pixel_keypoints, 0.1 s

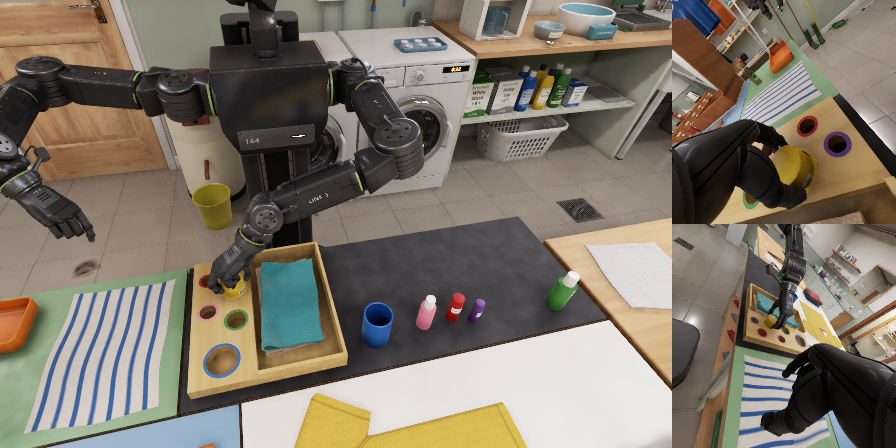R -529 20 758, -1 73 69, 93 26 -26, 33, tips 13 8 104, 13 70 105, 6 37 62, -8 34 55, -18 33 50. L -228 130 823, -1 73 68, 87 -34 37, 47, tips 13 -10 105, 20 -70 105, 5 -70 105, -9 -36 47, -18 -35 43. Base. Camera 715, 2 -73 -69

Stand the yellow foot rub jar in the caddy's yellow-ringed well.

R214444500236508499253517501t500499500i500500500m500500500l500500500 L390517474418563481383586473t500508500i500494500m500493500r500500502l500501502 B500500500
